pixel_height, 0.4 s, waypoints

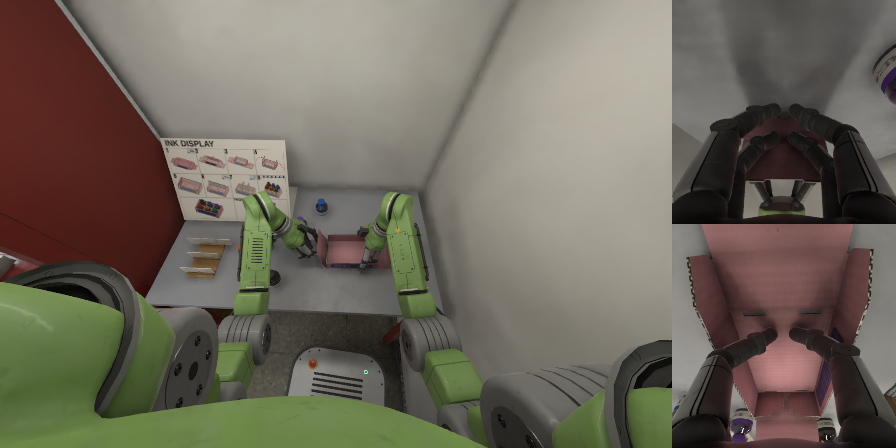R 98 697 364, -24 97 1, -2 1 -100, 11, tips 18 -14 147, 18 13 146, -18 62 147, -18 -62 147. L -74 678 365, 50 87 -1, 2 0 100, 7, tips 18 12 147, 18 -11 146, -18 -12 147, -18 13 147. Base. Camera 719, 0 82 57, 100 0 0

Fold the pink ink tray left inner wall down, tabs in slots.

R363252012499500501510t500494503i500504502m500496501r500504501 L321246052500500489499t500500500i500500500m500500500r500499500 B500500500
